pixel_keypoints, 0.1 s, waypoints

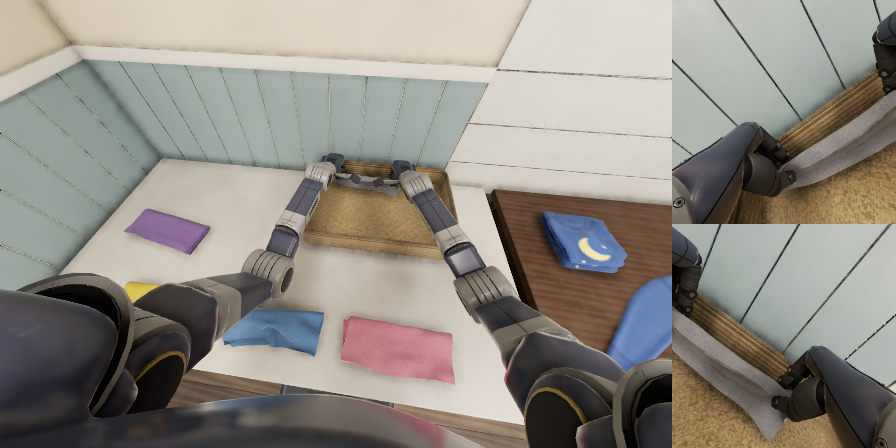R 211 -166 842, -2 21 98, 6 -98 21, 5, tips 15 32 126, 21 51 126, 4 52 127, -13 48 122, -28 49 109. L 16 -192 859, 15 23 96, -19 96 -20, 5, tips 16 -34 125, 21 -54 127, 4 -52 127, -13 -48 122, -27 -49 109. Base. Head 8 55. Camera 662, 0 -57 -82

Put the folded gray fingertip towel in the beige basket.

R565415498555439499555434496t501521493i499488496m501493497r500500500l500500500 L498404497503430499503426496t501480493i498511496m501508497r500500499l500499500 B500500500 E500496
